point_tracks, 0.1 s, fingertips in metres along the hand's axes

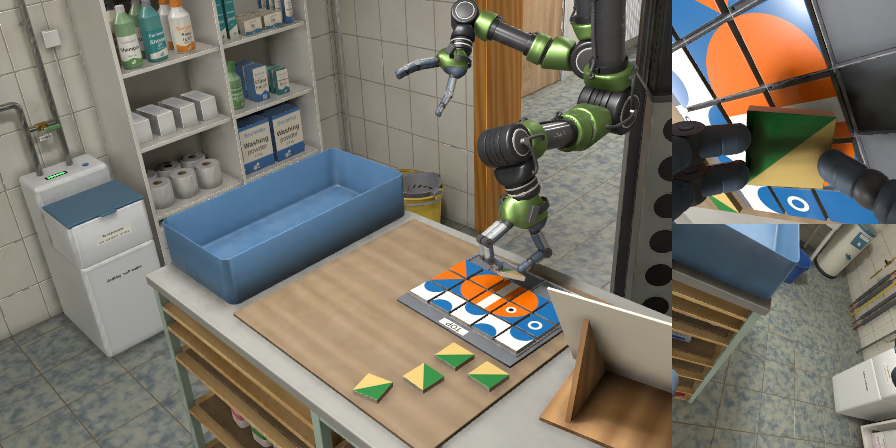R 220 -345 1885, -74 67 -2, -65 -72 24, 126, tips 0 -75 146, 12 74 147, -12 74 147. L 320 88 1347, -23 96 15, 95 19 23, 36, tips 0 27 130, 12 -26 131, -12 -26 131. Base. Camera 815, -10 -87 -48
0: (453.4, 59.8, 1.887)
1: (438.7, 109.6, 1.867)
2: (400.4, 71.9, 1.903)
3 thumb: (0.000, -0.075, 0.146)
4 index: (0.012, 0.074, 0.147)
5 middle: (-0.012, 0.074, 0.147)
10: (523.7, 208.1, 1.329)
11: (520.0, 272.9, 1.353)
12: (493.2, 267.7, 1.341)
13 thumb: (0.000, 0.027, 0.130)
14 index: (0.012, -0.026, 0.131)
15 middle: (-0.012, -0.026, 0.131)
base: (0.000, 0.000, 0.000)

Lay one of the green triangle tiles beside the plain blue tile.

0: (453.3, 59.9, 1.887)
1: (438.6, 109.6, 1.868)
2: (400.4, 71.9, 1.903)
10: (547.2, 213.8, 1.292)
11: (551.2, 278.9, 1.317)
12: (528.2, 275.7, 1.329)
13 thumb: (0.000, 0.018, 0.126)
14 index: (0.012, -0.020, 0.129)
15 middle: (-0.012, -0.020, 0.128)
